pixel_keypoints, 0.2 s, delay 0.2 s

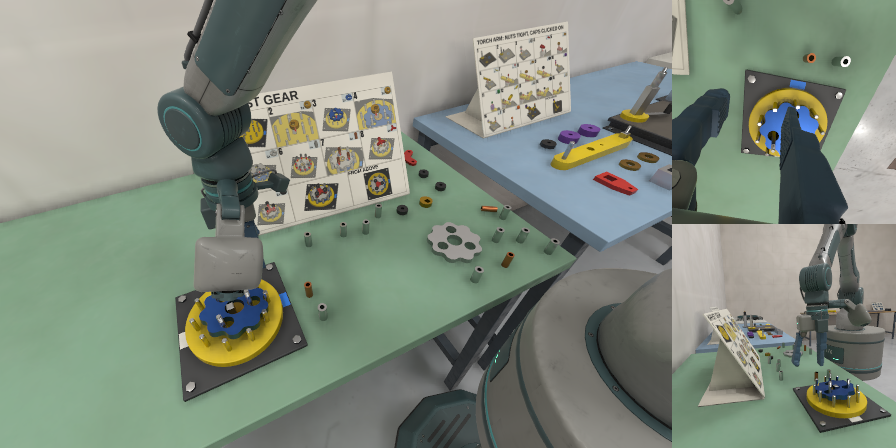R -138 64 508, 4 76 65, 33 60 -73, 64. Camera 499, -4 -72 -69

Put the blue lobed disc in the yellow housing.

R415490559417545541444582580
